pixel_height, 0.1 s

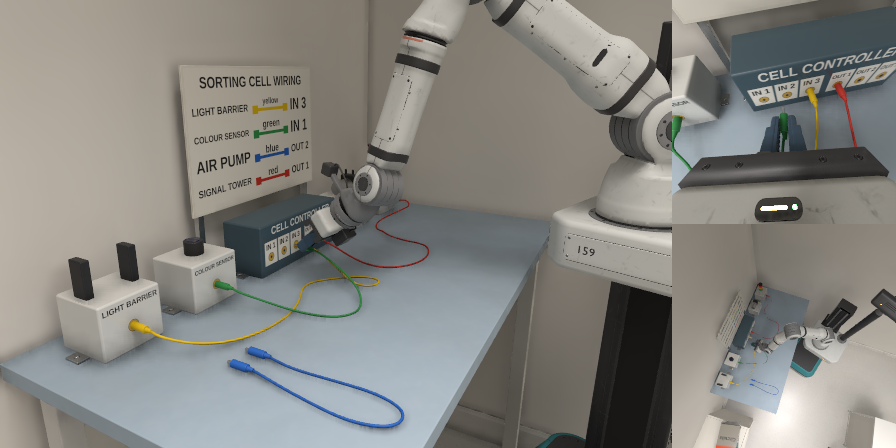R -61 333 975, -60 64 48, 62 0 78, 11. Base. Camera 406, 0 29 96, 100 1 0

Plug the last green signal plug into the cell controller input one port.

R294253055500484500489 B500500500
